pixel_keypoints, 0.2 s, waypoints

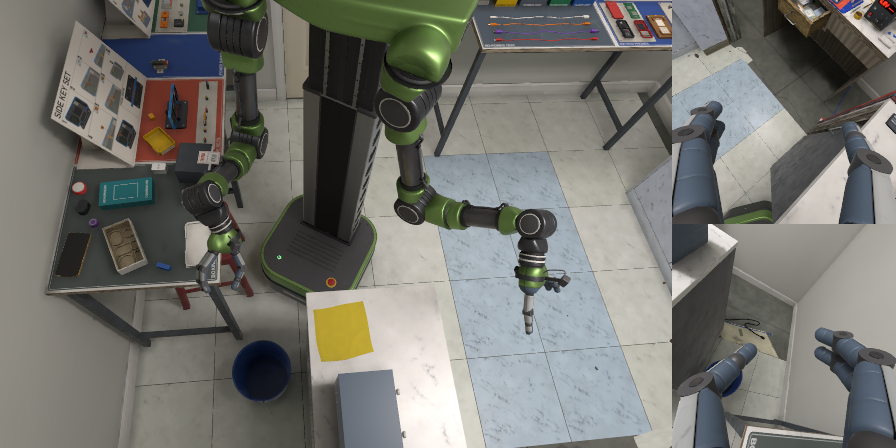R -300 160 1163, -10 99 5, -76 -5 -65, 64, tips 0 -39 146, 12 42 147, -12 42 147. L 530 215 1152, 41 76 50, -62 64 -46, 126, tips 0 75 145, 12 -74 147, -12 -74 147. Base. Camera 1332, 6 -46 -89

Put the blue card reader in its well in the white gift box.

R379511516382577527359580495t500490500i500505500m500505500 L694574500690653500714593500 B500500500
